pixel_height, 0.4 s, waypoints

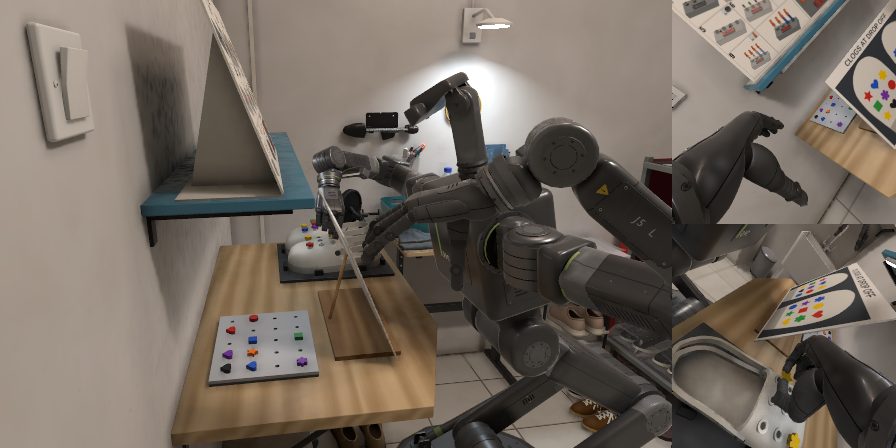R -11 410 1213, -10 99 -3, 16 -1 -99, 2, tips 18 34 106, 18 58 107, 7 44 67, -10 41 59, -22 40 54. L 102 235 582, -26 96 8, 91 28 -31, 96, tips 15 12 123, 21 -106 124, 4 -106 125, -13 -107 122, -28 -104 102. Base. Camera 514, 0 29 96, 100 1 0

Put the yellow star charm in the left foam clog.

R332241094500500500498t500501499i501498499m500500500r500500500l500500500 L414264279 B500500500
